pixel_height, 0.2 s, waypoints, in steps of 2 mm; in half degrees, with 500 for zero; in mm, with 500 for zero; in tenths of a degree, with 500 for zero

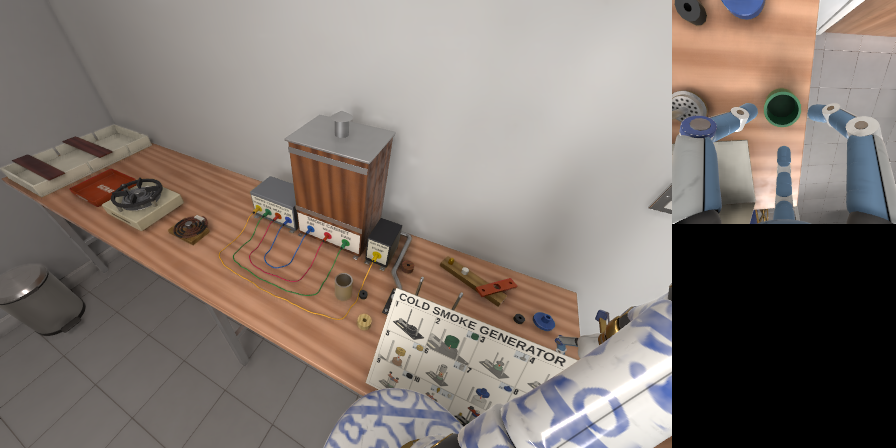R 593 731 262, 14 99 7, 55 -1 -84, 65, tips 0 -42 147, 34 20 146, -34 20 146. Base. Camera 1609, 0 69 73, 100 0 0

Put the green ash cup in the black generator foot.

R576368434496500509506t500499500i502502500m497502500 B500500500
